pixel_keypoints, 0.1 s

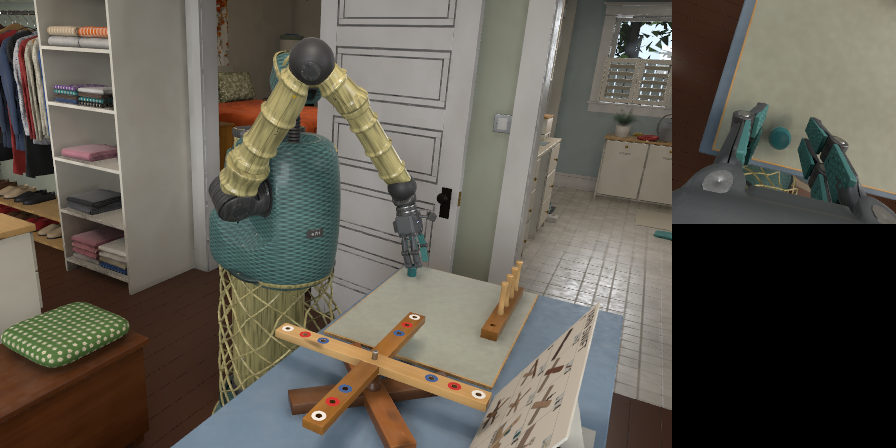R 251 110 1644, 22 96 15, -50 25 -83, 52. Base. Camera 669, 5 -95 -31

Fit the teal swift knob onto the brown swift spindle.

R571505504582555504574565504 B500500500
